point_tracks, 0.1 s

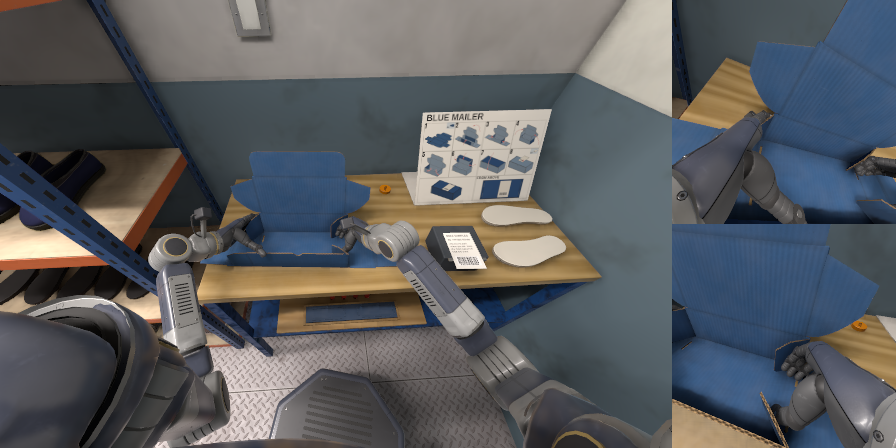R 9 55 679, -53 54 66, 2 -76 65, 50, tips 10 14 123, 19 80 123, 4 78 125, -12 79 122, -28 81 109. L -201 35 666, 85 24 47, 25 59 -77, 96, tips 18 37 106, 21 -130 107, 4 -131 108, -13 -131 104, -31 -124 84. Base. Camera 588, 0 -64 -77
0: (362.5, 219.3, 0.600)
1: (338.0, 251.3, 0.657)
2: (338.3, 232.1, 0.702)
3: (0.010, 0.014, 0.123)
4: (0.019, 0.080, 0.123)
5: (0.004, 0.078, 0.125)
6: (-0.012, 0.079, 0.122)
7: (-0.028, 0.081, 0.109)
10: (222.1, 225.2, 0.610)
11: (266.9, 248.2, 0.621)
12: (266.0, 223.2, 0.710)
13: (0.018, 0.037, 0.106)
14: (0.021, -0.130, 0.107)
15: (0.004, -0.131, 0.108)
16: (-0.013, -0.131, 0.104)
17: (-0.031, -0.124, 0.084)
base: (0.000, 0.000, 0.000)

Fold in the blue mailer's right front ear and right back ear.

0: (351.2, 219.3, 0.598)
1: (329.6, 250.4, 0.660)
2: (330.3, 234.3, 0.698)
3: (0.018, 0.027, 0.126)
4: (0.019, 0.081, 0.123)
10: (223.8, 226.7, 0.614)
11: (268.4, 249.7, 0.629)
12: (267.1, 223.7, 0.715)
13: (0.001, 0.030, 0.110)
14: (0.022, -0.129, 0.108)
15: (0.004, -0.130, 0.108)
17: (-0.031, -0.126, 0.082)
